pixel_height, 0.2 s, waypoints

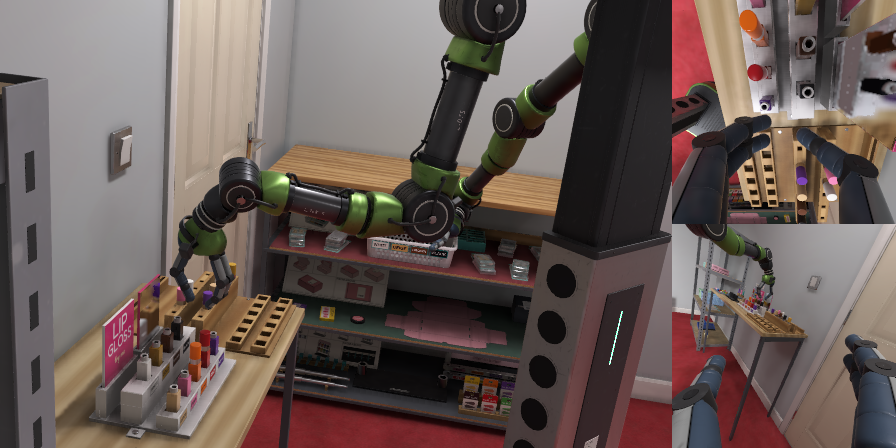R 270 592 1850, -77 -1 -63, -57 -43 70, 126, tips 0 -75 146, 12 74 147, -12 74 147. L -194 576 1270, 3 100 -1, -95 3 30, 27, tips 0 22 145, 12 -22 146, -12 -22 146. Base. Camera 705, 3 31 95, 100 -10 0

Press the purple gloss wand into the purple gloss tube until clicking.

R416227113500500500500i500500500m500500500 L203282131501510502501t500500500i500500500m500499500 B500500500
